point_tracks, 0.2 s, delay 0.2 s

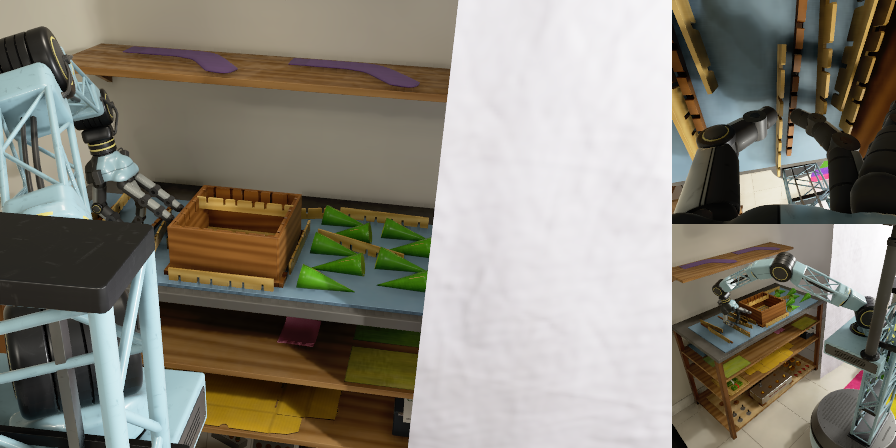R -501 -5 1630, 17 90 39, 97 -9 -21, 15, tips 0 -21 176, 30 125 157, 0 18 178, -30 125 157. Base. Camera 781, 4 -90 -43
0: (110.6, 174.0, 1.583)
1: (119.0, 221.4, 1.633)
2: (132.4, 220.0, 1.626)
3: (0.000, -0.021, 0.176)
4: (0.030, 0.125, 0.157)
5: (0.000, 0.018, 0.178)
6: (-0.030, 0.125, 0.157)
base: (0.000, 0.000, 0.000)

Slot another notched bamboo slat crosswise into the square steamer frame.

0: (111.9, 183.0, 1.593)
1: (120.1, 229.8, 1.643)
2: (133.6, 228.5, 1.636)
3: (0.000, -0.020, 0.175)
